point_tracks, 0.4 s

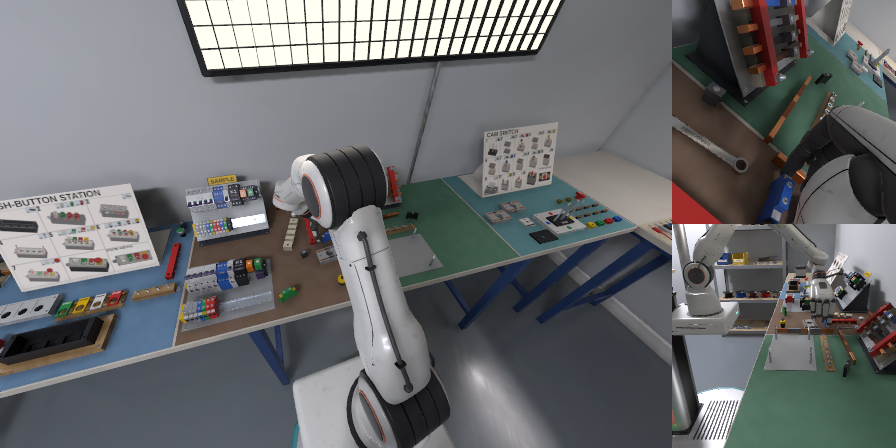R -28 46 950, -1 71 71, 92 -27 27, 35, tips 21 28 177, 21 107 178, 9 61 105, -14 57 94, -30 55 84. Base. Head -19 45. Camera 1587, 0 -71 -71
0: (327.6, 212.3, 0.865)
1: (321.5, 236.6, 0.942)
2: (334.5, 232.7, 0.958)
3: (0.021, 0.028, 0.177)
4: (0.021, 0.107, 0.178)
5: (0.009, 0.061, 0.105)
6: (-0.014, 0.057, 0.094)
7: (-0.030, 0.055, 0.084)
base: (0.000, 0.000, 0.000)
head: (-0.329, 0.784)

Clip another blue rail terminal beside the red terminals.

0: (327.6, 212.3, 0.865)
1: (323.8, 235.9, 0.945)
2: (332.2, 233.4, 0.955)
3: (0.022, 0.040, 0.175)
4: (0.022, 0.095, 0.176)
5: (0.009, 0.061, 0.100)
6: (-0.014, 0.057, 0.090)
7: (-0.029, 0.055, 0.080)
head: (-0.327, 0.784)
